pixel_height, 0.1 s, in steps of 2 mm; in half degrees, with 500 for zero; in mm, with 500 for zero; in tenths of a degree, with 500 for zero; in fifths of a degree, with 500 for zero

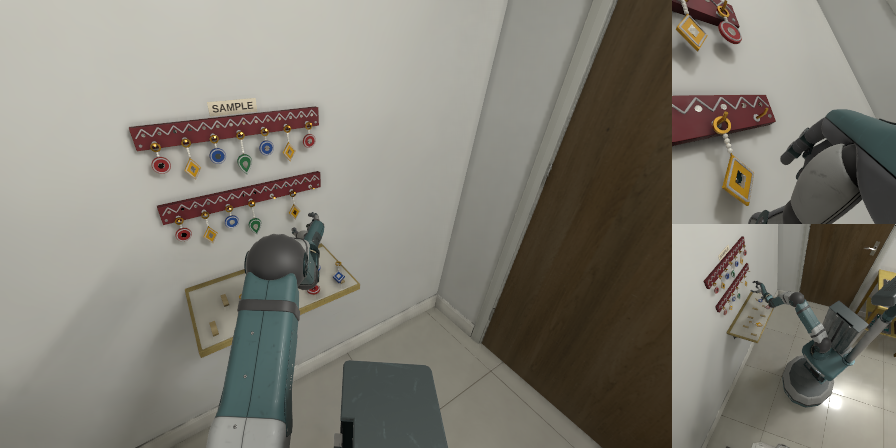R -112 531 866, -49 17 86, 72 -48 50, 39, tips 15 10 124, 15 84 126, 6 44 74. Base. Head -86 32. Camera 1511, 0 53 85, 100 0 0

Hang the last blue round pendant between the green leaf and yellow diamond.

R305227483474502486501t499499500i500501500m500500500 B500500500 E501500
